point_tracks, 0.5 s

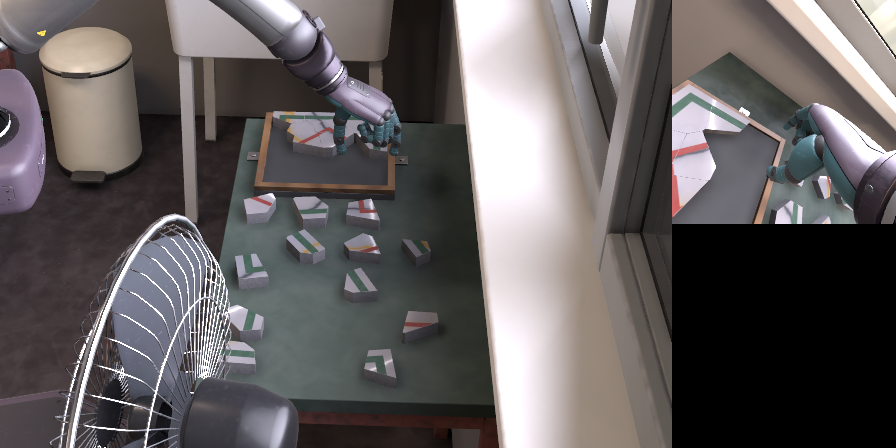R 51 -121 1777, 2 80 61, 100 2 -5, 45, tips 15 6 124, 15 88 126, 6 43 74, -10 41 66, -22 39 60. Base. Camera 1052, 1 -80 -60
0: (367.1, 80.5, 1.705)
1: (346.6, 146.1, 1.779)
2: (387.4, 146.9, 1.775)
3: (0.015, 0.006, 0.124)
4: (0.015, 0.088, 0.126)
5: (0.006, 0.043, 0.074)
6: (-0.010, 0.041, 0.066)
7: (-0.022, 0.039, 0.060)
base: (0.000, 0.000, 0.000)

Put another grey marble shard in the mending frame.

0: (365.1, 97.6, 1.668)
1: (351.6, 156.0, 1.760)
2: (377.5, 174.3, 1.718)
4: (0.015, 0.087, 0.126)
7: (-0.021, 0.039, 0.059)
